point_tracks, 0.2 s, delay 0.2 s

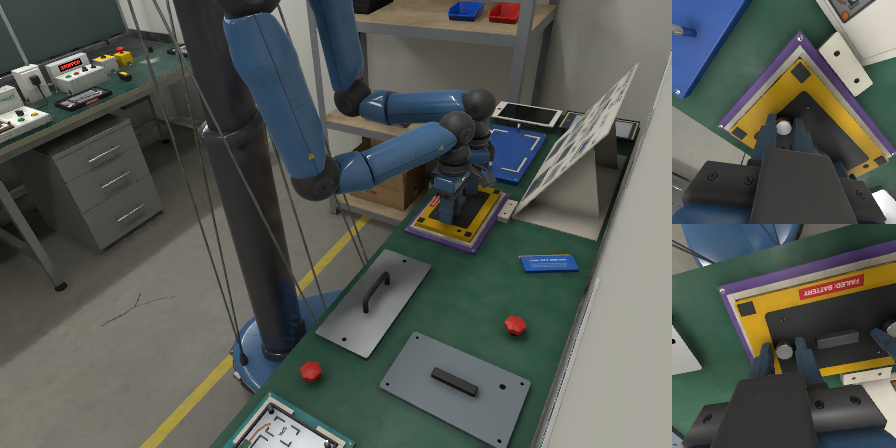R 273 -24 1120, 9 79 61, 59 -54 61, 31. L 346 -97 1203, 9 78 62, 1 62 -79, 22. Base. Camera 1537, -9 -79 -61
0: (452.1, 170.1, 1.047)
1: (444.0, 218.6, 1.105)
2: (453.4, 207.4, 1.136)
10: (473.7, 143.9, 1.129)
11: (471.3, 189.8, 1.186)
12: (467.5, 180.8, 1.219)
base: (0.000, 0.000, 0.000)

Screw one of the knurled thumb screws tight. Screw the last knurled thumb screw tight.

0: (452.3, 169.9, 1.047)
1: (445.9, 216.0, 1.111)
2: (451.8, 209.6, 1.129)
10: (473.7, 143.9, 1.129)
11: (470.5, 188.6, 1.191)
12: (468.2, 182.0, 1.215)
